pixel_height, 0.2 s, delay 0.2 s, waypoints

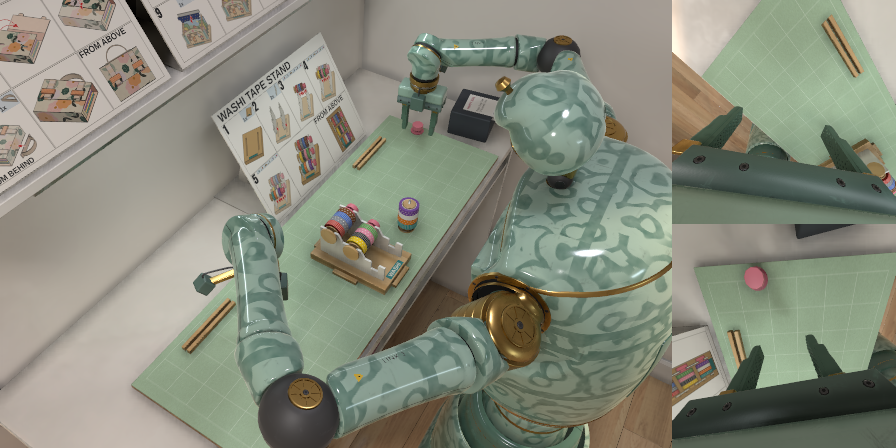R 214 948 1228, 0 100 -1, 92 -1 -39, 60. L -118 871 586, 0 100 -1, -4 1 100, 110. Base. Camera 1048, 0 73 68, 100 0 0

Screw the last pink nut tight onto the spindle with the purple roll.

R418116091501517500500 L264320177500501500500 B500501500
